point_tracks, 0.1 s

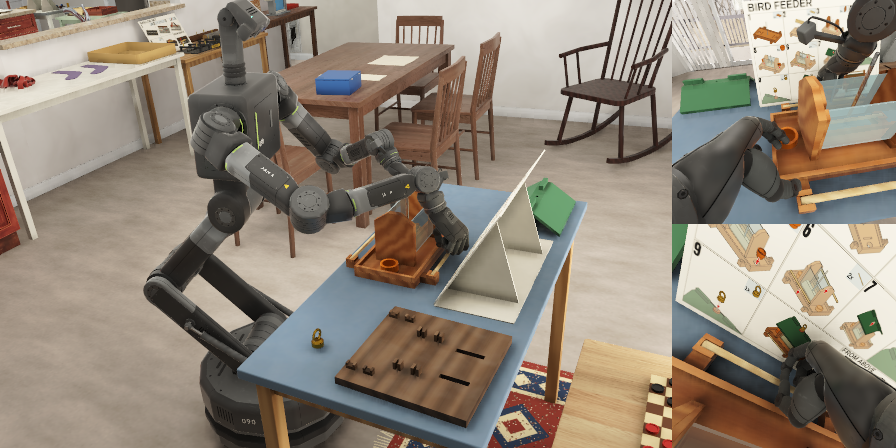R 300 77 1679, -9 82 57, 84 37 -40, 0, tips 18 40 104, 22 51 105, 6 44 71, -10 41 63, -21 39 57. L 205 -49 1854, -11 99 -7, -94 -8 32, 55, tips 15 -12 125, 24 -81 126, 6 -82 125, -10 -40 66, -21 -39 60. Base. Camera 860, -8 -89 -44
0: (456.1, 214.9, 1.610)
1: (443.9, 250.4, 1.683)
2: (450.7, 253.3, 1.675)
3: (0.018, 0.040, 0.104)
4: (0.022, 0.051, 0.105)
5: (0.006, 0.044, 0.071)
6: (-0.010, 0.041, 0.063)
7: (-0.021, 0.039, 0.057)
10: (408.5, 166.2, 1.862)
11: (392.2, 205.4, 1.866)
12: (417.1, 207.2, 1.842)
13: (0.015, -0.012, 0.125)
14: (0.024, -0.081, 0.126)
15: (0.006, -0.082, 0.125)
16: (-0.010, -0.040, 0.066)
17: (-0.021, -0.039, 0.060)
base: (0.000, 0.000, 0.000)

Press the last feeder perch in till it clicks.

0: (454.3, 213.7, 1.611)
1: (443.9, 250.0, 1.682)
2: (450.8, 252.6, 1.673)
3: (0.017, 0.040, 0.106)
4: (0.019, 0.050, 0.107)
5: (0.006, 0.044, 0.074)
6: (-0.010, 0.040, 0.066)
7: (-0.021, 0.039, 0.059)
10: (408.4, 166.2, 1.862)
11: (392.0, 205.4, 1.866)
12: (417.0, 207.2, 1.842)
14: (0.024, -0.082, 0.126)
16: (-0.010, -0.040, 0.065)
